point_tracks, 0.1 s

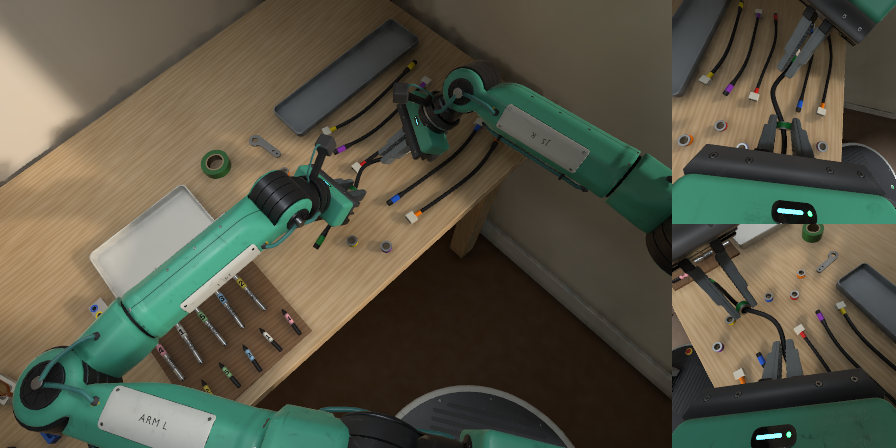R 97 -130 884, -55 40 73, -22 -92 34, 7. L 32 -62 861, 54 -14 83, 70 63 -35, 21. Camera 860, -11 -40 -91
0: (431.1, 117.7, 0.796)
1: (388.3, 159.9, 0.879)
2: (384.6, 147.5, 0.888)
10: (314.3, 195.1, 0.762)
11: (360.3, 195.9, 0.854)
12: (344.4, 182.5, 0.868)

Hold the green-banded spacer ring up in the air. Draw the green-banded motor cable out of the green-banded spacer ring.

0: (432.9, 111.1, 0.746)
1: (387.0, 156.5, 0.828)
2: (383.7, 146.9, 0.835)
10: (300.4, 194.1, 0.716)
11: (349.2, 192.3, 0.808)
12: (341.7, 184.8, 0.815)
